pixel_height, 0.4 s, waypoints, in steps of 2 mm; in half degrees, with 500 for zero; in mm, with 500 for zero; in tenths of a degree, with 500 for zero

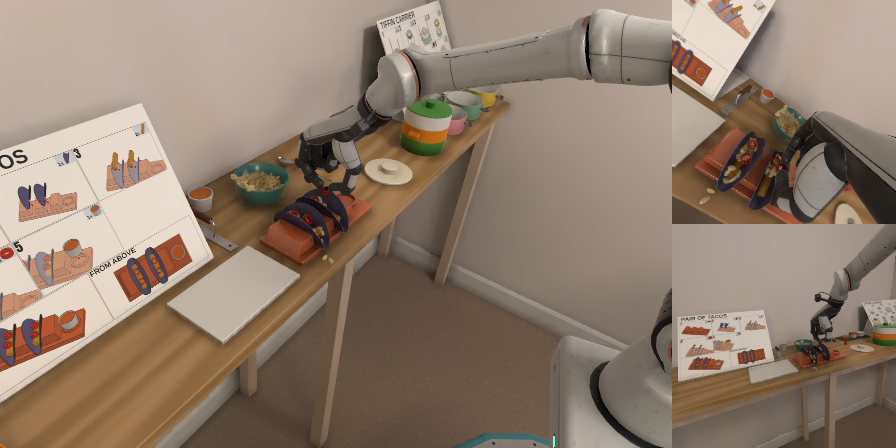R 31 541 823, 4 100 -3, -82 5 57, 3, tips 24 47 155, 26 81 157, 9 63 96, -14 59 85, -30 57 77. Base. Camera 1491, 6 60 79, 100 -9 0

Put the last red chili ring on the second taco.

R323195467500500500497t500503499i500497499m500500500r500500500l501501499 B500500500
